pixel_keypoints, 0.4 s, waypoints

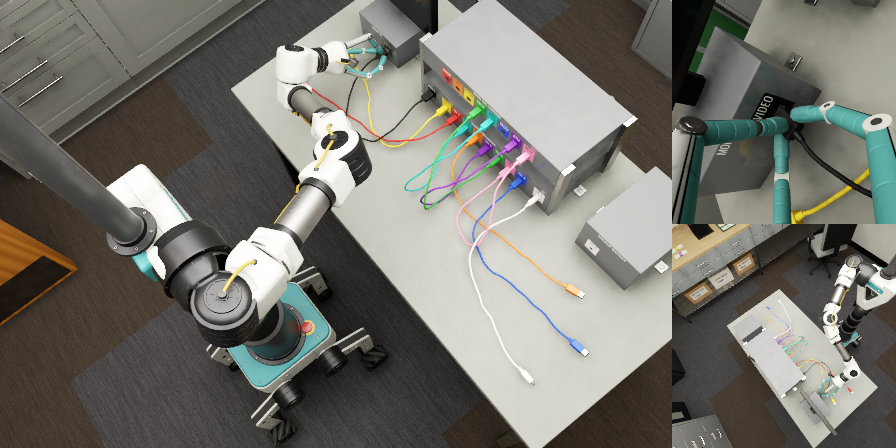R 118 -453 1658, 76 -25 61, -34 64 69, 7, tips 0 -2 193, 14 6 198, -12 5 198. Base. Camera 1428, -15 -36 -92

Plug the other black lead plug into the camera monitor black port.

R515252499549234498544252501t500504499i474487489m528488487 B500500500
